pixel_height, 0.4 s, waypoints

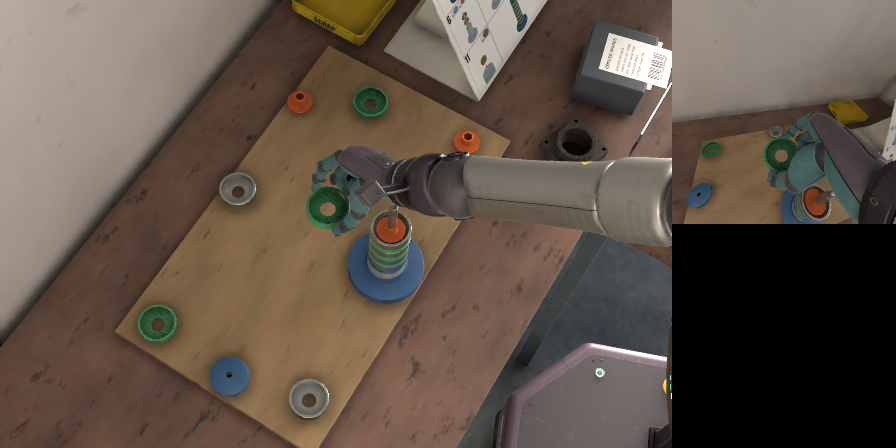R 2 1231 591, -46 87 -21, -42 0 91, 35, tips 15 14 125, 15 82 125, 7 45 62, -10 43 56, -22 42 51. Camera 1500, 1 91 42, 100 -1 0

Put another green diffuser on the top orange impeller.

R391189291500500500485t500511499i501489499m500500500r500499500l500500500
